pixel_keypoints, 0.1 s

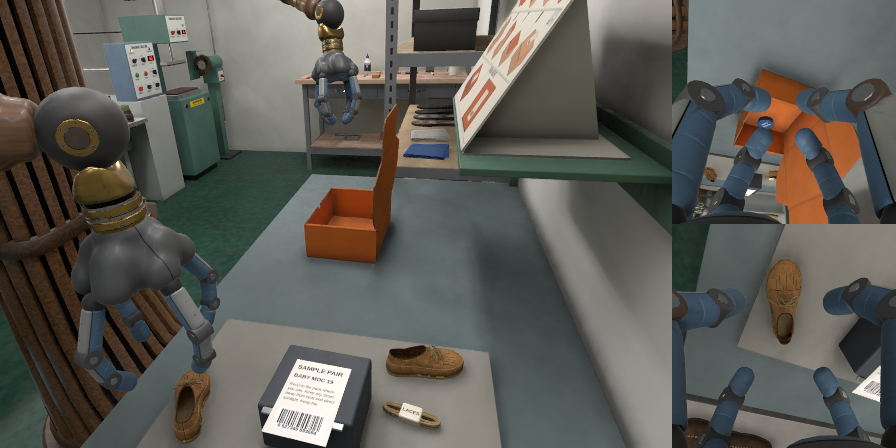R -218 157 541, 12 89 45, 83 16 -53, 100, tips 0 -60 179, 60 0 179, 0 60 179, -60 0 179. L 9 -305 1197, 10 98 14, 58 -17 79, 40, tips 0 30 179, 30 0 179, 0 -30 179, -30 0 179. Base. Camera 500, -4 -90 -44

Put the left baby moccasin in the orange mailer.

R312591536317679530367725535t500504499i496500499m500495499r505500498 L498277500509341503495340497i500500500m500499500r500500500 B500500500
